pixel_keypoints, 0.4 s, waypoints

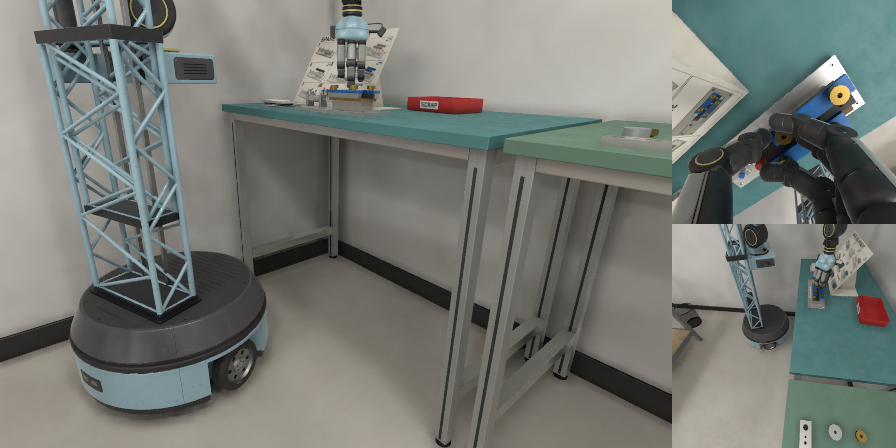R 47 -448 1219, -1 94 35, -5 35 -94, 32, tips 0 -29 176, 30 -9 161, 0 27 178, -30 -17 149. Base. Camera 951, 1 -94 -35

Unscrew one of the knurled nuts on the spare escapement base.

R515221500514284490514285511t500510499i500500500m500486500r500500500 B500500500
